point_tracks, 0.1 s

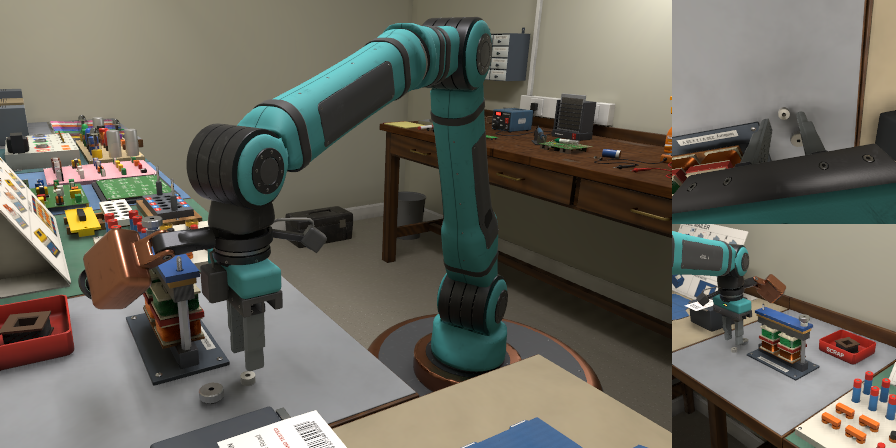R -106 150 658, -1 95 31, 51 27 -82, 36. Base. Camera 390, 1 -95 -31
0: (241.3, 254.9, 0.621)
1: (237.2, 338.7, 0.681)
2: (255.1, 360.0, 0.635)
base: (0.000, 0.000, 0.000)

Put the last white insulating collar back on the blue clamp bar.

0: (241.3, 258.4, 0.623)
1: (237.2, 341.7, 0.682)
2: (255.0, 363.1, 0.637)
